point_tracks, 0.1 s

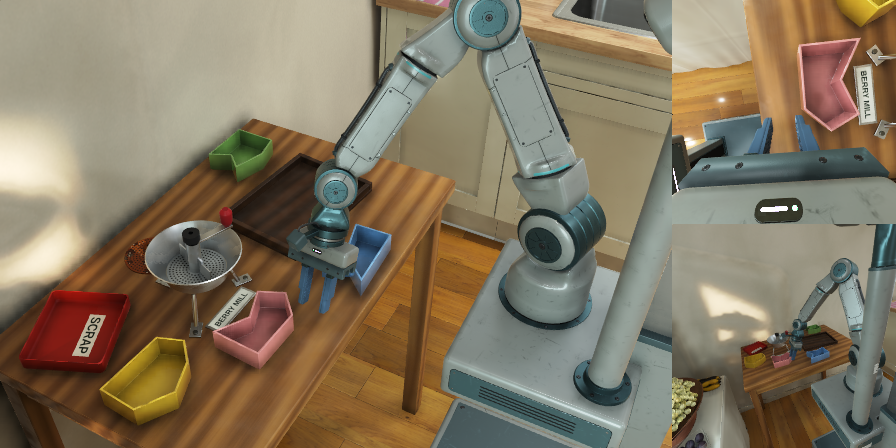R -38 135 1336, -17 90 40, -85 -34 41, 32. Base. Camera 1051, 0 -76 -65
0: (324.7, 238.9, 1.289)
1: (325.8, 305.5, 1.325)
2: (301.0, 294.2, 1.347)
base: (0.000, 0.000, 0.000)

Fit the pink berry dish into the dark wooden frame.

0: (300.7, 240.5, 1.280)
1: (302.7, 307.7, 1.316)
2: (277.9, 296.5, 1.337)
